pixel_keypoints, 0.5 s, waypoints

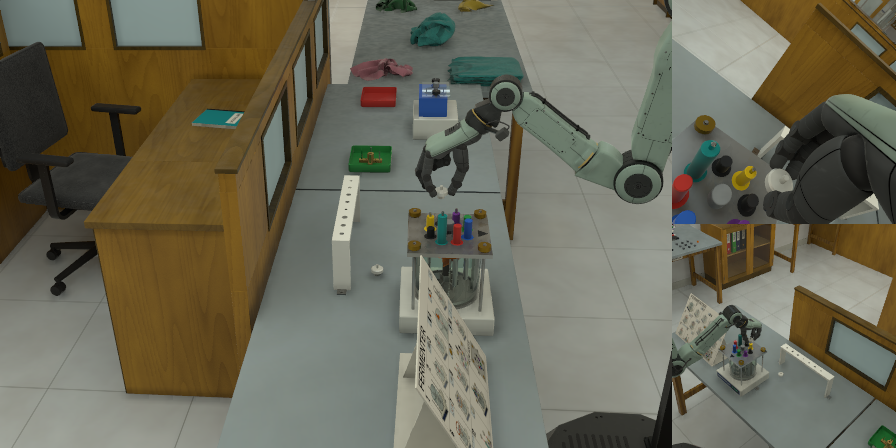R 246 -83 1855, -1 87 49, -100 -4 6, 23, tips 19 35 149, 31 77 150, 8 78 149, -13 52 67. Base. Camera 1151, -3 -87 -49

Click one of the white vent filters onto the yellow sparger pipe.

R599387493602460493589459493t502518495i498490497m500492497r500500500 B500500500
